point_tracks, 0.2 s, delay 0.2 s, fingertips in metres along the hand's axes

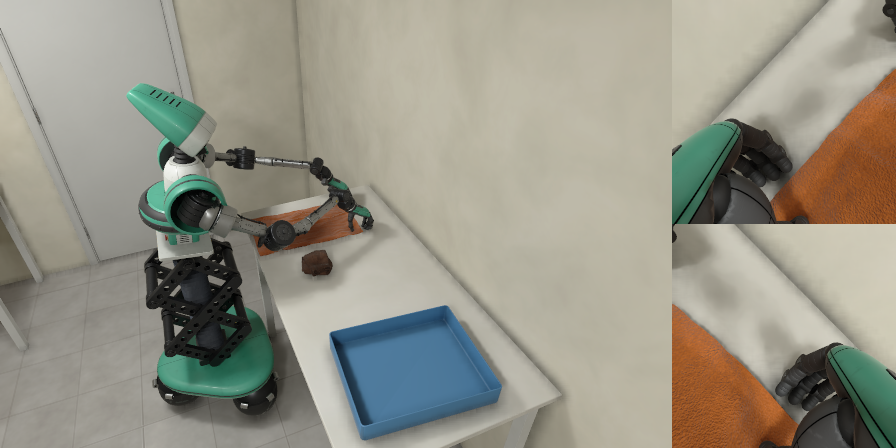R 96 13 1920, -1 83 56, 86 -28 43, 43, tips 15 17 124, 21 75 125, 4 76 125, -13 76 122, -28 78 110. L 18 -95 2079, -1 83 56, -98 9 -16, 42, tips 15 -18 124, 21 -75 125, 4 -75 125, -13 -76 122, -28 -78 109. Base. Camera 1123, -3 -82 -57
0: (358.4, 202.1, 1.854)
1: (351.1, 228.0, 1.907)
2: (363.3, 223.9, 1.934)
3 thumb: (0.015, 0.017, 0.124)
4 index: (0.021, 0.075, 0.125)
5 middle: (0.004, 0.076, 0.125)
6 ring: (-0.013, 0.076, 0.122)
7 little: (-0.028, 0.078, 0.110)
10: (339.4, 180.0, 2.012)
11: (332.3, 203.3, 2.074)
12: (345.4, 202.2, 2.084)
13 thumb: (0.015, -0.018, 0.124)
14 index: (0.021, -0.075, 0.125)
15 middle: (0.004, -0.075, 0.125)
16 ring: (-0.013, -0.076, 0.122)
17 little: (-0.028, -0.078, 0.109)
base: (0.000, 0.000, 0.000)

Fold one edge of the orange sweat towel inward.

0: (358.1, 203.1, 1.856)
1: (351.5, 228.7, 1.911)
2: (362.1, 225.2, 1.934)
3 thumb: (0.015, 0.022, 0.124)
4 index: (0.021, 0.071, 0.125)
5 middle: (0.004, 0.072, 0.125)
6 ring: (-0.013, 0.071, 0.122)
7 little: (-0.028, 0.075, 0.110)
10: (339.1, 180.6, 2.013)
11: (332.8, 203.7, 2.076)
12: (344.1, 202.7, 2.085)
13 thumb: (0.015, -0.023, 0.124)
14 index: (0.021, -0.071, 0.125)
15 middle: (0.004, -0.071, 0.125)
16 ring: (-0.013, -0.071, 0.122)
17 little: (-0.028, -0.074, 0.109)
